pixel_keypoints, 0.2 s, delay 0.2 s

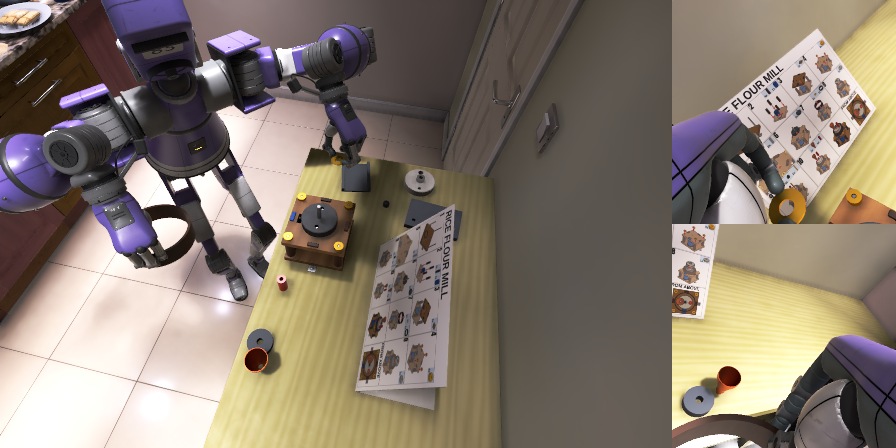R -336 56 687, -1 55 84, 54 71 -46, 0, tips 15 40 124, 19 54 125, 4 51 126, -11 45 121. L 7 -146 846, -16 67 72, -73 -58 37, 13, tips 17 -26 106, 18 -64 109, 6 -44 67, -10 -42 60. Base. Camera 1786, 1 -55 -83

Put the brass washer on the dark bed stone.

R294490499322538499325549499t505529485i501482491m500494497r500499499 L512338500498402498506410501t500499499i501504499m500500500r500500500 B494471629
